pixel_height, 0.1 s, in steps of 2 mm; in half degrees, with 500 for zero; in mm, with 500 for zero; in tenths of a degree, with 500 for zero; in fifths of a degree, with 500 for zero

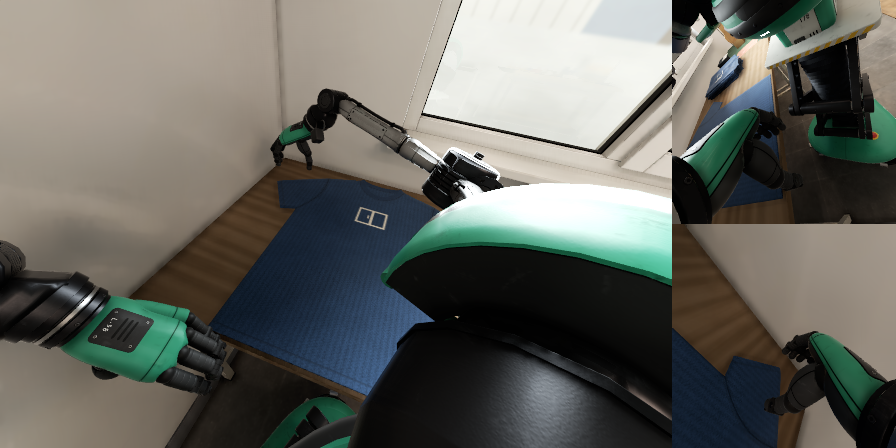R -89 349 616, 2 98 21, -99 -1 13, 77, tips 15 1 125, 21 93 125, 4 93 125, -12 94 121, -27 94 107. L -178 379 75, 0 100 -1, -99 0 11, 76, tips 15 -2 125, 21 -93 126, 4 -92 125, -12 -93 121, -27 -94 107. Base. Head -48 38. Camera 1276, 8 69 72, 99 -11 0

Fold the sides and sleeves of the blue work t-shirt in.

R296162463501501500499t500500500i500500500m500500500r500500500l499501499 L177372449500501500499t500499500i500500500m500500500r500499500l500500500 B500500500 E500500
